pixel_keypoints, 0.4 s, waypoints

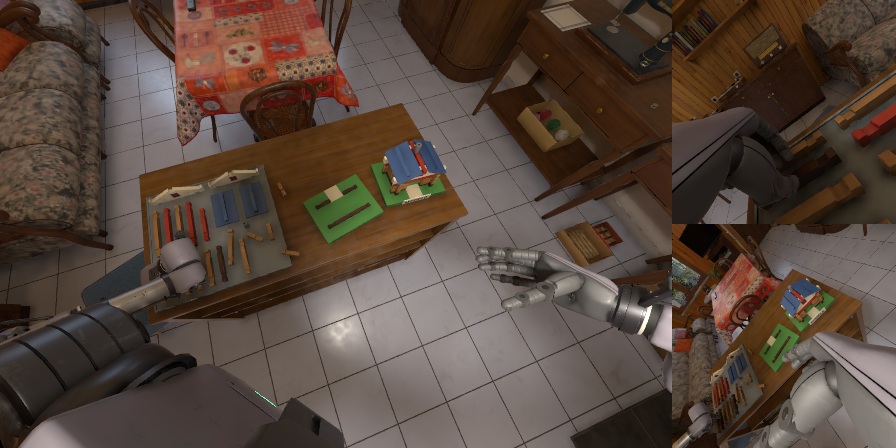R 270 89 406, -94 15 30, 18 -52 83, 96, tips 15 -12 123, 26 105 124, 5 106 125, -16 106 122, -40 102 103. L -545 173 779, -18 42 89, 92 -24 30, 19, tips 15 -30 124, 22 -64 126, 5 -64 125, -11 -40 66, -27 -38 60. Base. Head 30 69. Camera 837, 0 -36 -93

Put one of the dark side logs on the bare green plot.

R746567500t500500500r500500500 L318566530341577524332581528t500499500i500503500m500502500r500500500l500500500 B500500500
